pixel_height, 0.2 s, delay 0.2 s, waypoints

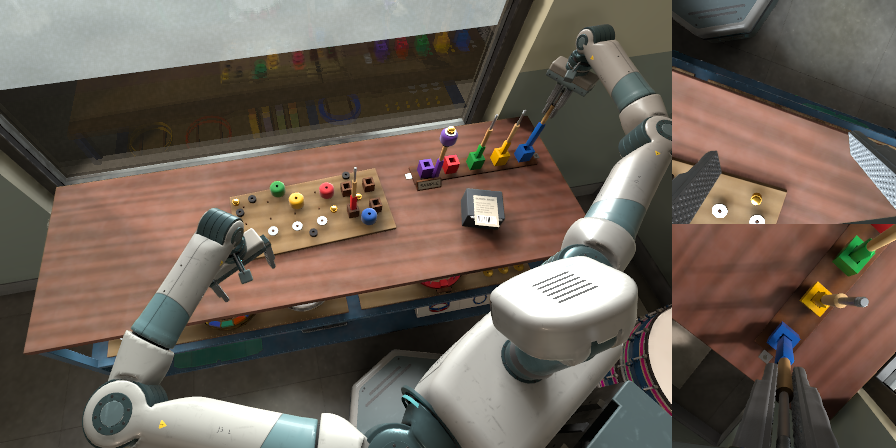R 686 937 945, 0 100 0, -67 0 74, 14. L -230 924 363, 0 100 0, -77 0 -63, 128. Base. Camera 1176, -1 87 49, 100 1 0

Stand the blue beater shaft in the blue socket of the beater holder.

R546115219500500500486 L247278253500500500500 B500500499
